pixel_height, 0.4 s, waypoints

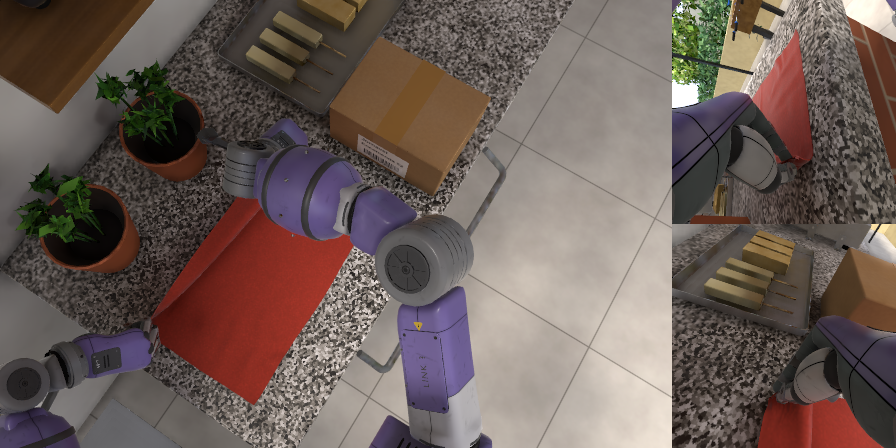R -116 987 423, -25 96 11, 66 9 75, 0, tips 9 43 125, 17 49 125, 6 45 63, -10 43 56. L -314 987 114, 3 82 58, -100 1 5, 0, tips 16 -40 122, 17 -55 124, 7 -45 63, -10 -43 55. Camera 1023, 0 96 28, 100 0 0

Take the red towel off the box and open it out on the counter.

R266150027500500500500t508516494i503485494m500500500r500499501 L139324028500499501500t500494498i501506498m500500500r500500500
